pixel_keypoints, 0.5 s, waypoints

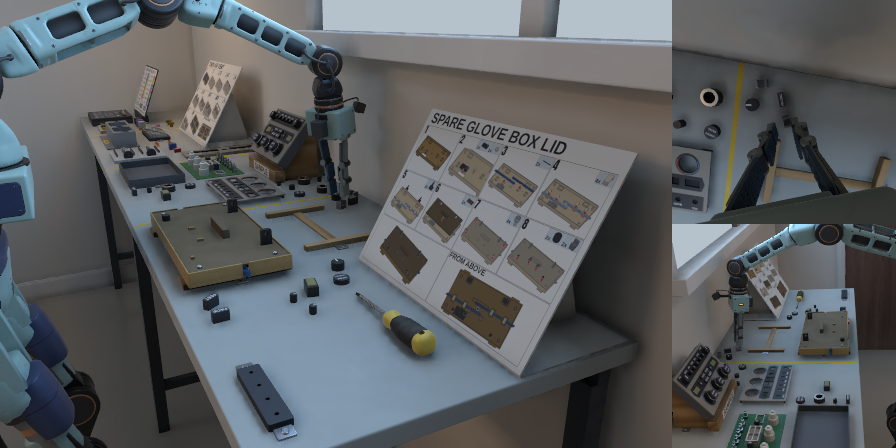R 4 -88 1362, 10 91 40, 77 18 -61, 25. Base. Camera 422, -1 -94 -33

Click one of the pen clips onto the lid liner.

R498386506496458505511462506 B500500500
